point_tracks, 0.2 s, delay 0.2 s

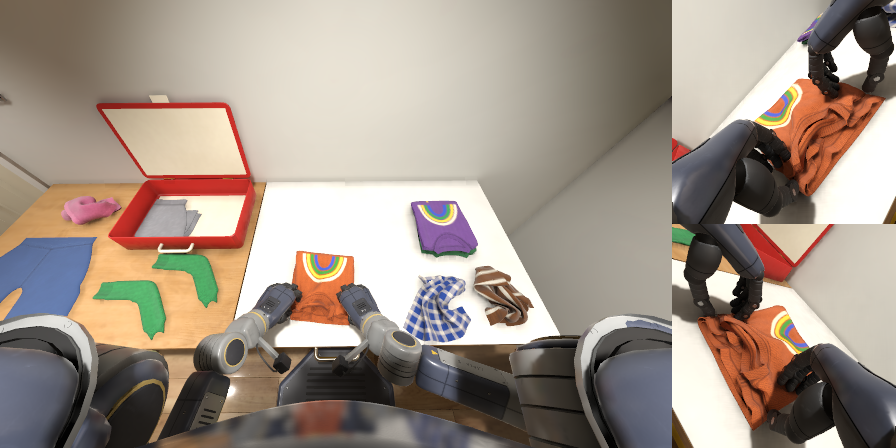R 31 233 622, -9 42 91, -44 -83 34, 32, tips 15 23 124, 21 70 125, 4 70 125, -12 71 121, -28 72 109. L -123 230 624, 9 42 90, -44 83 -34, 25, tips 16 -30 123, 21 -70 125, 4 -69 125, -12 -68 122, -27 -70 109. Base. Head 0 54. Camera 1431, 0 -58 -81
0: (353.2, 302.9, 0.514)
1: (350.5, 315.9, 0.614)
2: (342.0, 298.1, 0.631)
3: (0.015, 0.023, 0.124)
4: (0.021, 0.070, 0.125)
5: (0.004, 0.070, 0.125)
6: (-0.012, 0.071, 0.121)
7: (-0.028, 0.072, 0.109)
10: (276.8, 301.0, 0.516)
11: (286.6, 313.4, 0.617)
12: (294.9, 297.9, 0.632)
13: (0.016, -0.030, 0.123)
14: (0.021, -0.070, 0.125)
15: (0.004, -0.069, 0.125)
16: (-0.012, -0.068, 0.122)
17: (-0.027, -0.070, 0.109)
base: (0.000, 0.000, 0.000)
head: (0.001, 0.950)

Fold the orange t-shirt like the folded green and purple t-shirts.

0: (355.1, 306.8, 0.508)
1: (352.1, 319.4, 0.608)
2: (343.4, 301.2, 0.625)
3: (0.015, 0.024, 0.124)
10: (274.0, 304.7, 0.510)
11: (283.8, 317.6, 0.610)
12: (293.3, 299.9, 0.627)
13: (0.015, -0.024, 0.125)
14: (0.021, -0.070, 0.126)
15: (0.004, -0.070, 0.126)
16: (-0.012, -0.070, 0.122)
17: (-0.027, -0.073, 0.109)
head: (0.003, 0.950)
